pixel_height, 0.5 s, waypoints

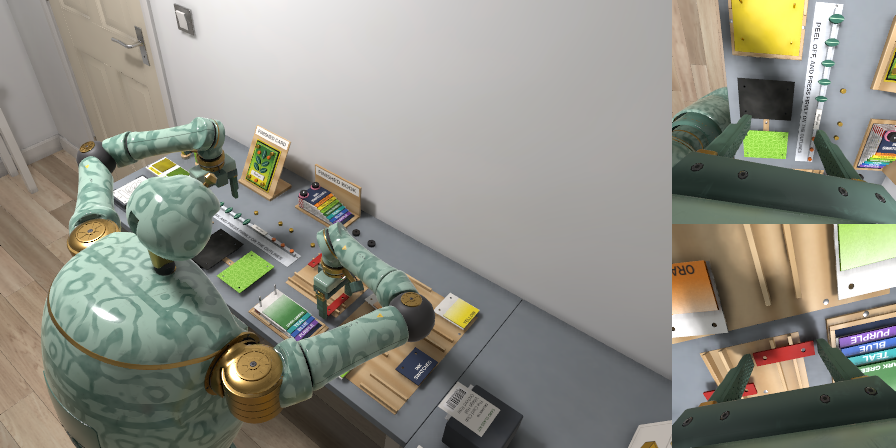R 2 1076 901, 1 100 -1, -66 0 -75, 88. L -311 936 1132, 0 100 1, 77 -1 64, 88. Base. Camera 1096, 0 67 74, 100 0 0

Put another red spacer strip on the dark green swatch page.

R335301020500499500487 L218200161 B500500500
